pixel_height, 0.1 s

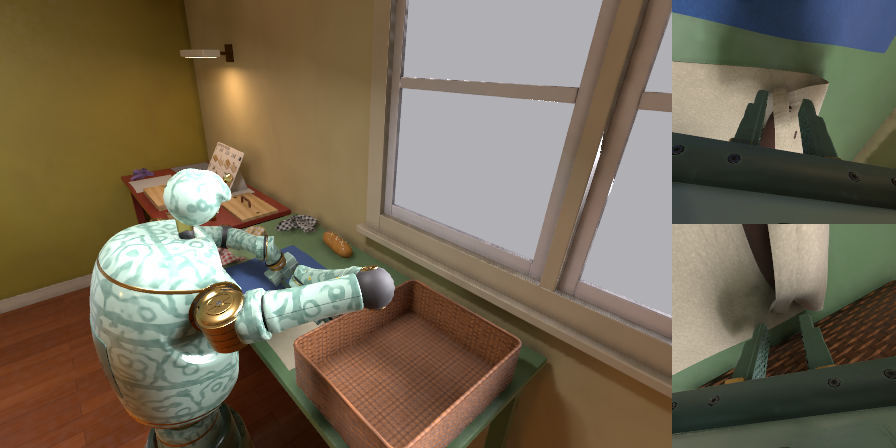R 3 761 888, 43 88 18, 70 -46 55, 33. L -152 762 1091, 40 88 24, 70 -46 55, 33. Base. Camera 819, 0 43 90, 100 0 0

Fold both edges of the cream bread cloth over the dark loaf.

R337322059500500500500 L294284058500500500500 B500500500
